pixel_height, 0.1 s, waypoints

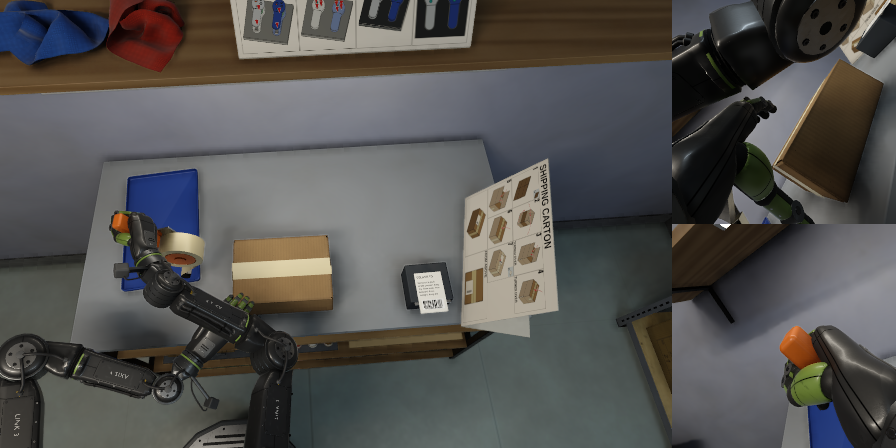R -513 902 444, -91 25 33, 26 -29 92, 0, tips 15 60 105, 20 37 72, 6 40 65, -10 33 63, -17 25 73. L -254 1120 279, 22 63 74, -63 67 -39, 96, tips 15 30 112, 21 -123 113, 4 -124 114, -13 -124 110, -29 -119 90. Base. Camera 1237, 1 90 44, 100 -1 0

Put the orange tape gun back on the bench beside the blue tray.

R108221334500500502500t504519486i499498498m500501493r499501494l501500500 L216311123517501521500t500500500i500500500m500501500r500499500l500500500 B500500500
